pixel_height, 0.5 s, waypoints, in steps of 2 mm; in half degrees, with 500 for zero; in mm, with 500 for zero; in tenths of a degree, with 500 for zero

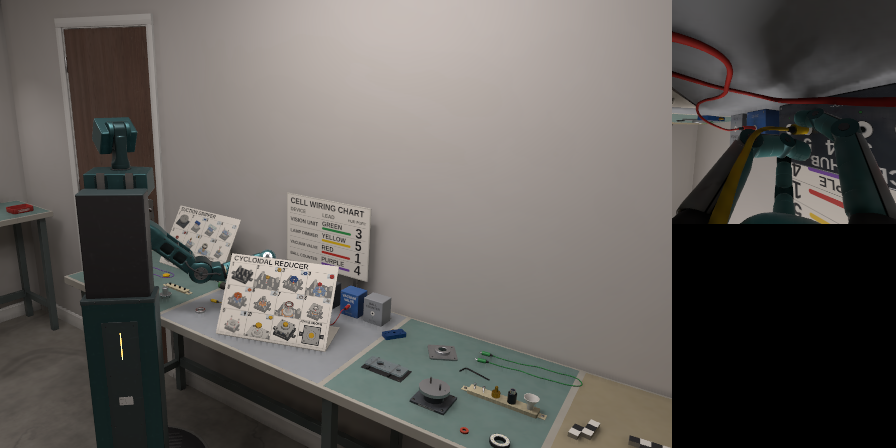R -77 900 2000, 80 58 15, 13 -42 90, 27, tips 0 22 125, 20 11 153, -17 10 153. Base. Camera 1805, 1 28 96, 100 -3 0

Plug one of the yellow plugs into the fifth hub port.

R310299453500500500485t500500500i489493500m509495500 B500500500
